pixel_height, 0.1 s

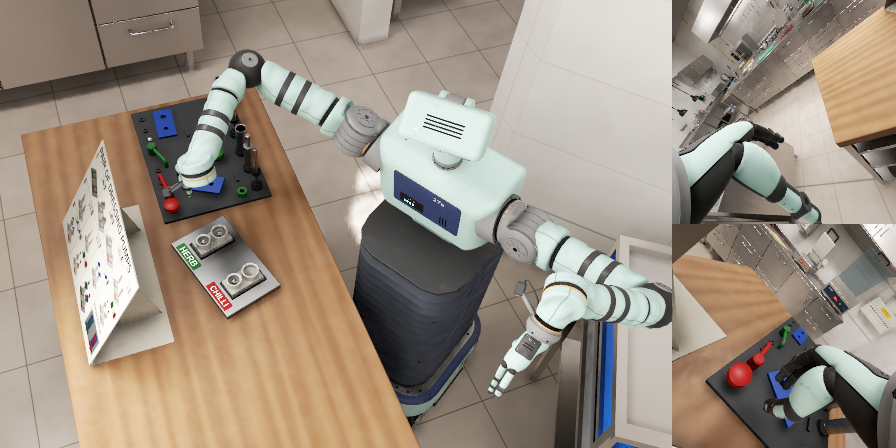R -288 1441 1150, 0 100 0, -41 1 91, 24, tips 13 21 105, 18 58 106, 3 57 105. L 407 1278 597, 0 100 0, 62 0 79, 81, tips 13 10 103, 18 -89 104, 3 -90 105. Base. Camera 1544, 5 81 59, 100 -6 0

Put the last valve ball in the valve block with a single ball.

R175171100500514500501t500500500i500500500m500500500 L506372266500500500500 B500500500
